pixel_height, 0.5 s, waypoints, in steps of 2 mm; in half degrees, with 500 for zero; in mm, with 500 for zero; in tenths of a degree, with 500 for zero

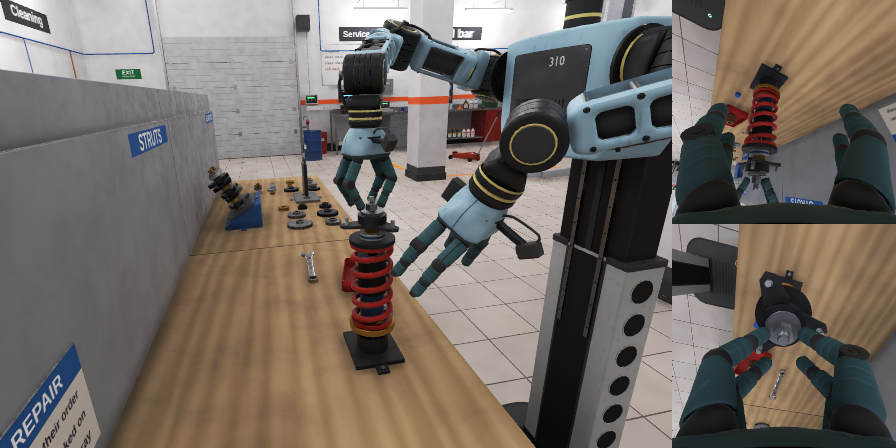R 51 184 699, 0 100 0, -90 0 -44, 28, tips 19 -22 131, 19 22 131, -19 22 131, -19 -22 131. L 138 235 511, -35 86 38, -73 0 -68, 112, tips 19 66 131, 19 -66 131, -19 -66 131, -19 66 131. Base. Camera 1264, -1 31 95, 100 3 0

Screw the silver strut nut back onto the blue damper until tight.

R361201540500355500501t500500500i500500500m500500500r500501500 L435262515t500500500i500500499m500500500r500501499 B500500500
